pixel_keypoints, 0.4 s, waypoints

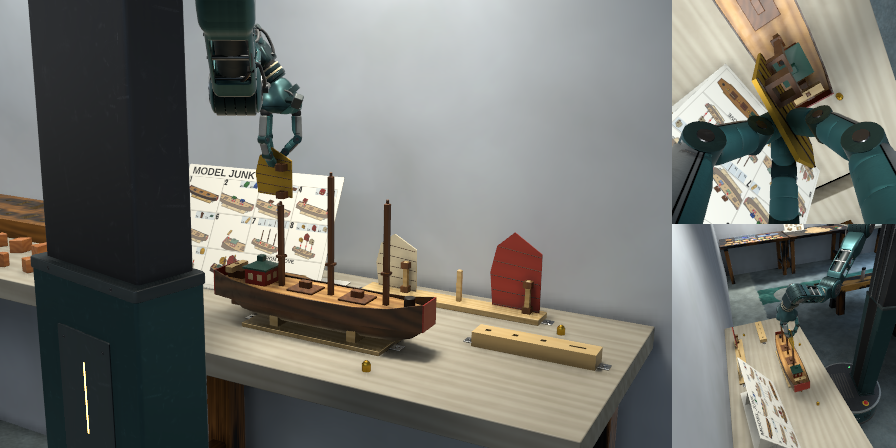R -123 -133 1772, -4 98 18, -100 -4 0, 0, tips 0 -7 151, 9 5 153, -6 4 151. Base. Camera 1377, 0 -97 -24

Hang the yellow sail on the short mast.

R439319501444408501431408501t500510493i481489488m515491490 B500500500
